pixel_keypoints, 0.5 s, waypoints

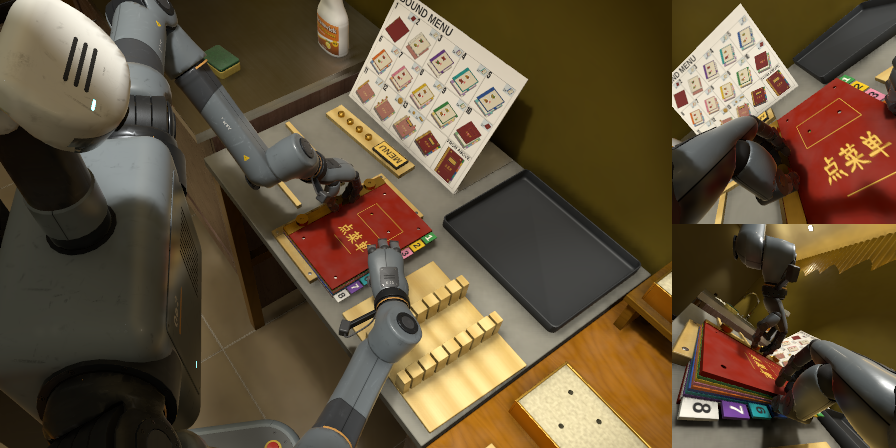R 82 79 1202, -1 -4 100, -2 -100 -4, 12, tips 17 33 124, 25 61 125, 6 61 124, -14 61 121. L 10 -49 1288, 0 61 79, -77 50 -39, 26, tips 21 -30 122, 26 -73 125, 6 -70 124, -13 -41 67. Base. Camera 1042, -1 -61 -79

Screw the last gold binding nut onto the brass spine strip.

R543565501538565500539545501t500500499i500501500m500499500r500499500 L501407504493470505507457503t496496499i500506499m500504499r500500498 B500500502
